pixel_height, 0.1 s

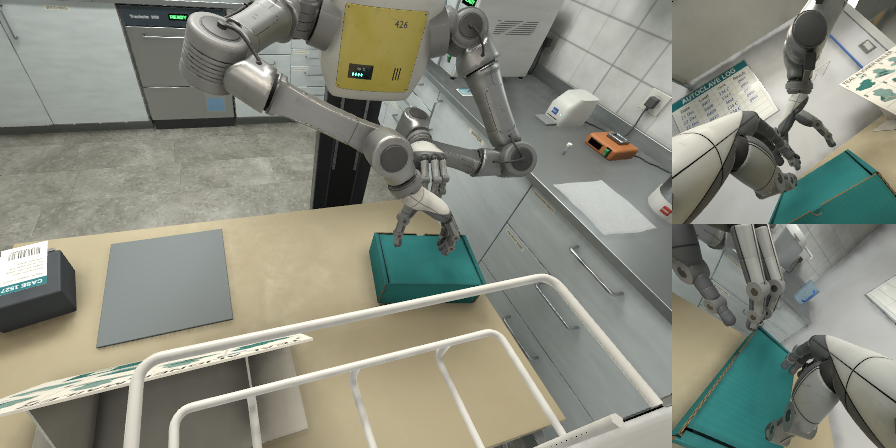R 251 551 498, 3 98 -21, 100 -3 -3, 80, tips 11 3 134, 25 99 135, 7 99 135, -11 100 131. L 272 521 614, 8 67 -74, -7 74 66, 20, tips 16 -32 135, 25 -68 136, 6 -69 136, -12 -69 132. Base. Camera 686, 9 72 69, 99 -12 0

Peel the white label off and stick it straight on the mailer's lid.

R420238143500500500501t500499500i500500500r500500500 L423195166500500500501t500500500i500500500m500500500r500500500 B500500500
